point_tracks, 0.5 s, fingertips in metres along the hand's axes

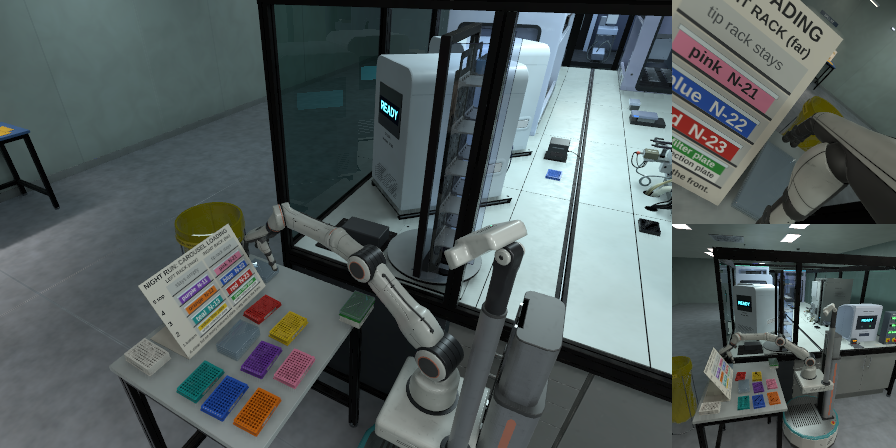R -326 159 1695, 1 85 53, -87 -26 42, 136, tips 21 -14 176, 34 145 178, 9 147 178, -14 57 94, -30 56 85. Base. Camera 1094, -1 -85 -53
0: (255.0, 236.9, 1.631)
1: (273.0, 265.9, 1.662)
2: (244.0, 254.9, 1.728)
3 thumb: (0.021, -0.014, 0.176)
4 index: (0.034, 0.145, 0.178)
5 middle: (0.009, 0.147, 0.178)
6 ring: (-0.014, 0.057, 0.094)
7 little: (-0.030, 0.056, 0.085)
base: (0.000, 0.000, 0.000)

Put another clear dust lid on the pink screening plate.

0: (255.3, 240.8, 1.640)
1: (273.1, 269.5, 1.671)
2: (244.4, 258.4, 1.737)
4 index: (0.034, 0.146, 0.178)
5 middle: (0.009, 0.148, 0.178)
6 ring: (-0.014, 0.058, 0.094)
